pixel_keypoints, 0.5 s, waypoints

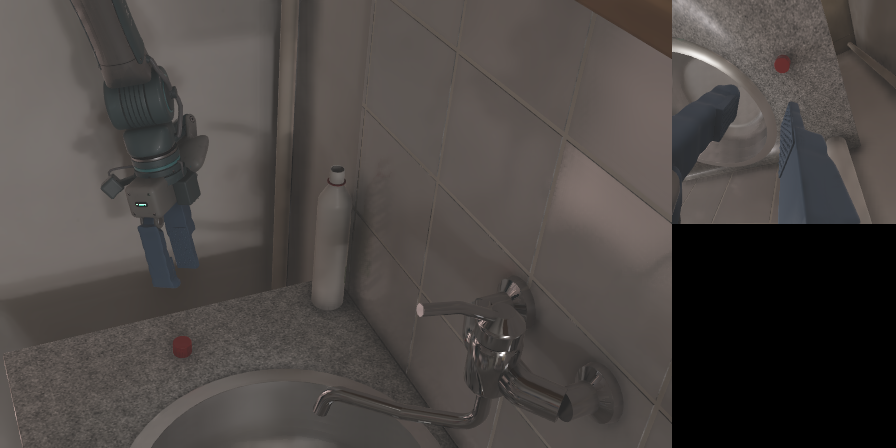R -214 53 1290, 16 87 47, 32 -50 81, 46. Camera 956, 7 -82 -57

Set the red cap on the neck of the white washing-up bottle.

R329521543338646539368613531
